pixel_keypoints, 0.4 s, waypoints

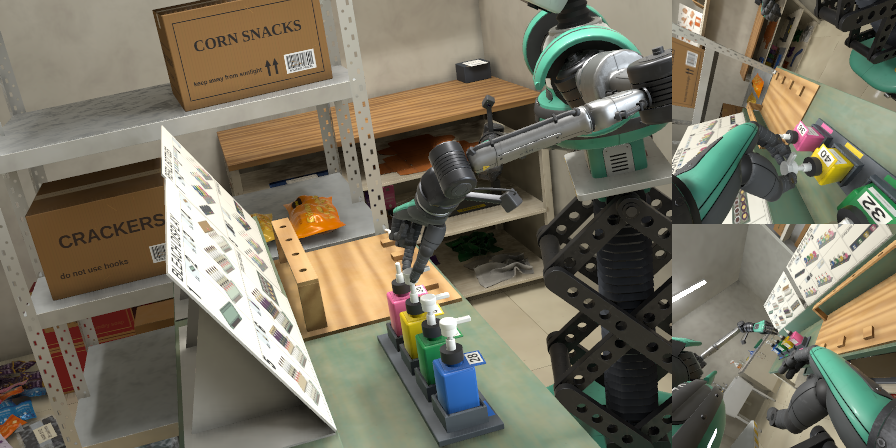R 373 -140 1716, 44 25 -86, -88 31 -37, 51, tips 15 14 124, 24 80 126, 6 80 125, -10 40 66, -21 39 60. L 125 73 1272, -26 92 30, 2 31 -95, 15, tips 15 -29 124, 24 -56 125, 6 -61 125, -10 -43 56, -22 -42 51. Base. Camera 707, -17 -92 -34

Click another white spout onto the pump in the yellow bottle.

R637388500681397499657408501t500500500i500500500m499499500r500500500l500500500 L598469502577575507576569496t502485495i499506498m500507497r500501500l500500500 B500500500
